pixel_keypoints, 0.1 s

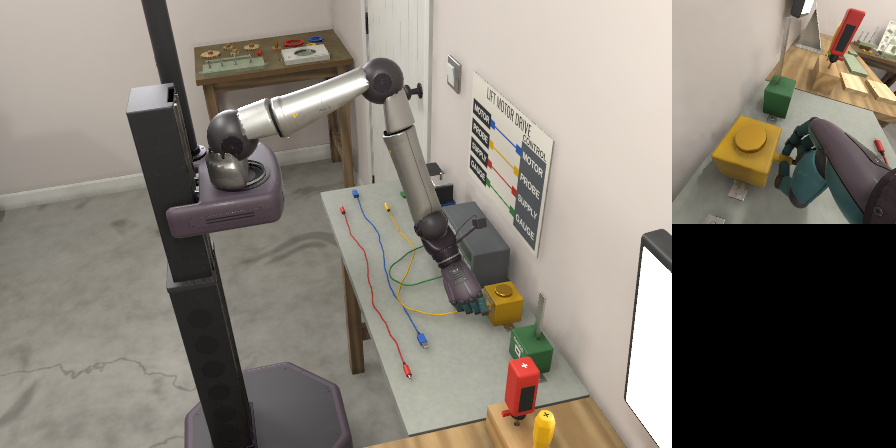R 347 201 1461, 47 70 54, 12 56 -82, 0, tips 16 35 106, 19 56 108, 6 45 62, -10 43 56, -22 42 51. Base. Camera 1044, -7 -82 -56

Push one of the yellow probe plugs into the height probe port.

R630574501648621499650627503t505520488i504482487m500500500r500500500l500500500 B500500500
